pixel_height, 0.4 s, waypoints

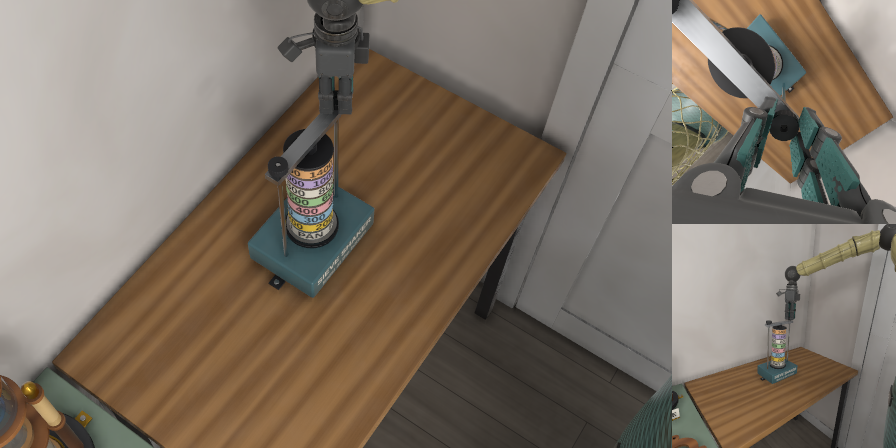R 4 1103 905, 1 100 0, 6 0 100, 27. Camera 1458, 0 86 52, 100 0 0

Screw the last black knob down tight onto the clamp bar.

R336094355500549501491
